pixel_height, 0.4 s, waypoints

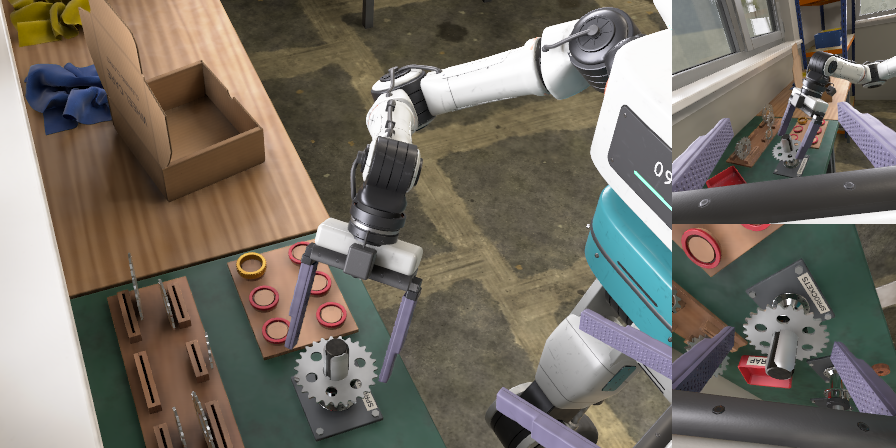R 4 1008 718, -24 84 -48, 93 7 -36, 118. L 213 770 539, -71 14 69, 70 4 71, 128. Camera 1099, 0 73 69, 100 0 0

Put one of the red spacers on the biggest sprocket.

R333329131537460527500 L552362329
